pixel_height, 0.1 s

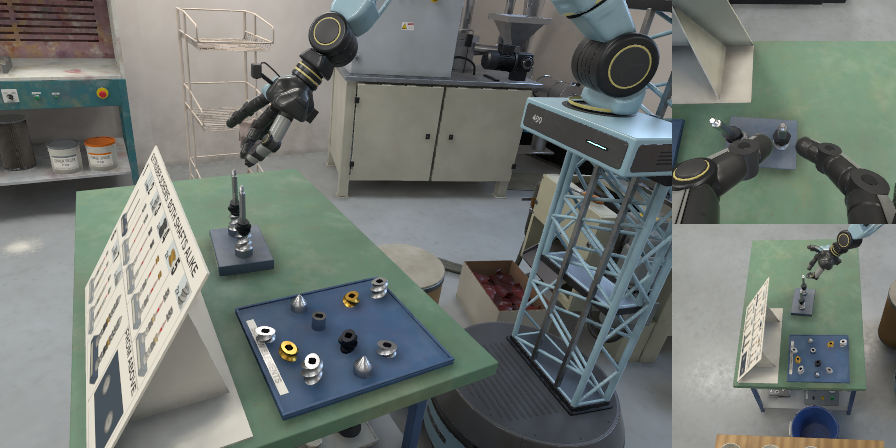R -156 321 923, -57 79 -22, -36 0 93, 23, tips 0 -24 175, 30 124 157, 0 22 178, -30 124 157. Camera 532, 3 46 89, 100 -6 0

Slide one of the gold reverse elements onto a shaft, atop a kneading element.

R250151211500500500503t500498501i500500500m500502500r500501500
